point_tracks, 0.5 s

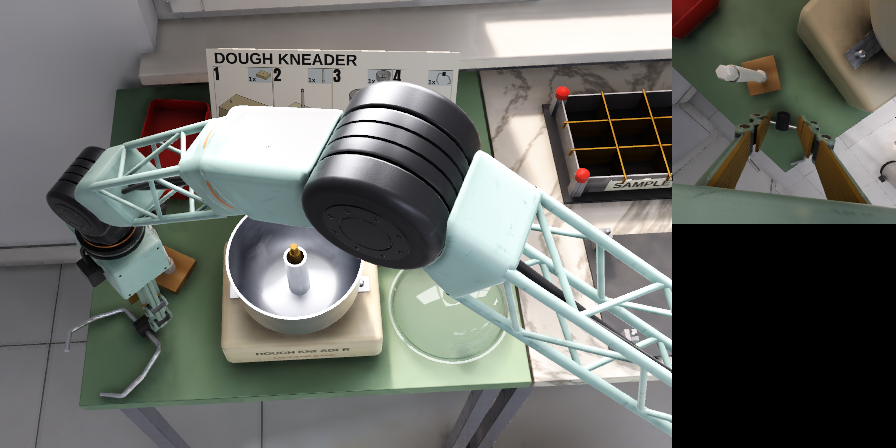R -311 132 1223, -2 51 86, 69 63 -35, 54. Base. Camera 1206, -2 -48 -88
0: (129.8, 270.1, 1.120)
1: (132.0, 288.6, 1.236)
2: (159.0, 318.6, 1.210)
base: (0.000, 0.000, 0.000)

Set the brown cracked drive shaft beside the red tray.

0: (103.5, 232.7, 1.008)
1: (110.8, 255.4, 1.126)
2: (139.9, 287.6, 1.100)
